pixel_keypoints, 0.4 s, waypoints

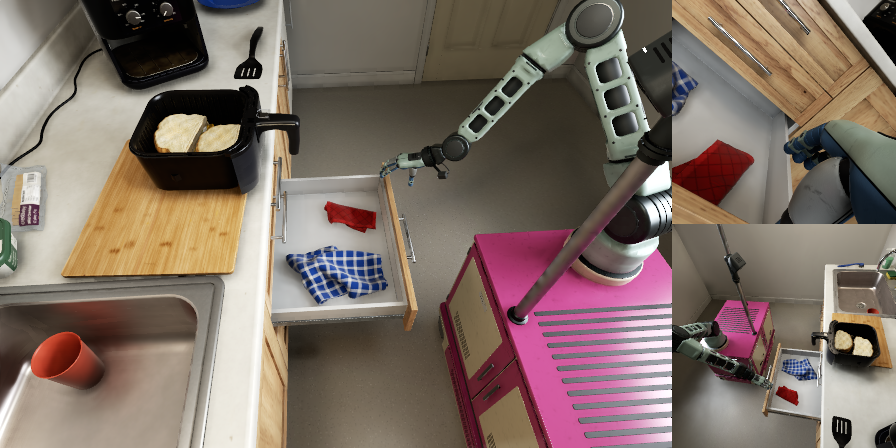R 199 -148 1252, -31 55 77, -94 -28 -18, 81, tips 13 -11 103, 18 90 104, 4 90 105, -10 90 102, -23 86 87. Camera 1543, -1 -62 -78

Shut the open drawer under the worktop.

R602415542589455540566436530t500499499i499500500m500500500r499500499l500502499
